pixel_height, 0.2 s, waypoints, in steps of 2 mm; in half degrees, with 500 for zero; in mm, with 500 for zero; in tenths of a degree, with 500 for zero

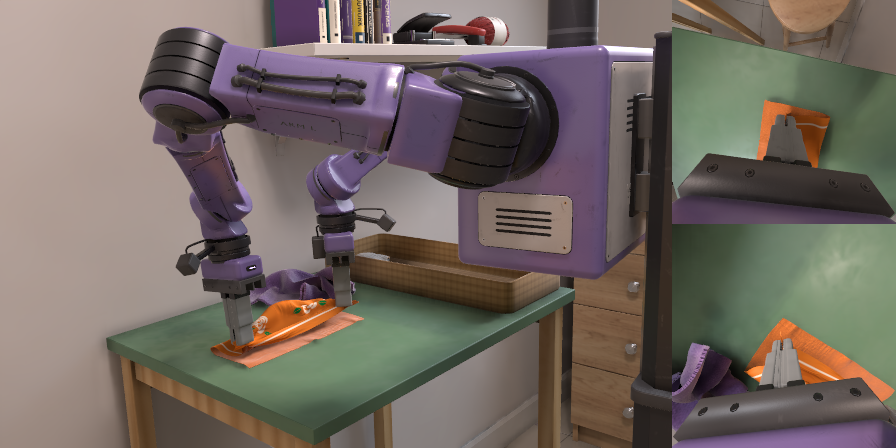R -4 367 1163, 4 100 -4, 3 -4 -100, 2. L -162 368 999, 9 99 -8, -72 12 68, 2. Base. Camera 1185, -1 20 98, 100 5 0

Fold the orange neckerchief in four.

R325280421504500504498 L223314421509500510498
